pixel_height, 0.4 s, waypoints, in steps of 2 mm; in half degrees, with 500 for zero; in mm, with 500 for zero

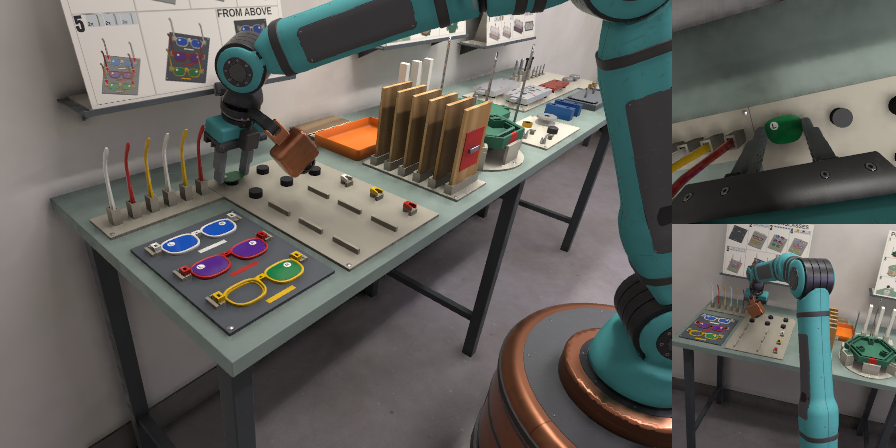R -182 382 829, -19 97 17, 67 0 74, 49. Camera 1173, 3 51 86, 100 -6 0

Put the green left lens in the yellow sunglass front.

R235167403500500500493
